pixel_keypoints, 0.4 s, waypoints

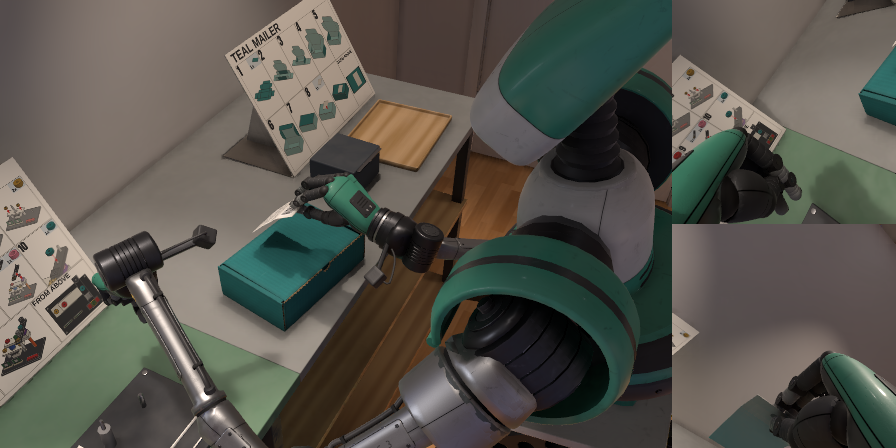R -61 -32 1146, -77 4 63, -39 -82 -42, 0, tips 14 40 125, 20 52 126, 4 52 126, -12 48 121, -27 49 109. L -278 129 1005, 5 76 65, 52 54 -66, 0, tips 15 -67 113, 23 -43 122, 5 -37 118, -10 -44 56, -22 -42 51. Base. Camera 1635, -1 -77 -64

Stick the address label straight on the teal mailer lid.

R519464500466478500461463500t500506498i500495498m500497498r499500500 L320475544339574534336563535t503491494i496511494m500503498r500500500l500500501 B500500500
